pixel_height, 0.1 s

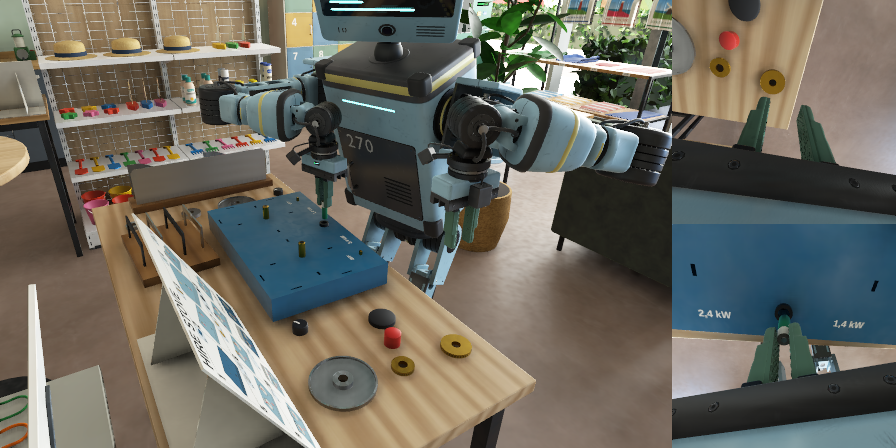R -28 484 1060, 0 100 0, -73 0 68, 12. L 221 400 721, 1 100 0, 87 -1 49, 30. Base. Camera 614, 0 46 89, 100 0 0

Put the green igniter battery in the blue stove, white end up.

R323201127500500500488 L458237214 B500500500
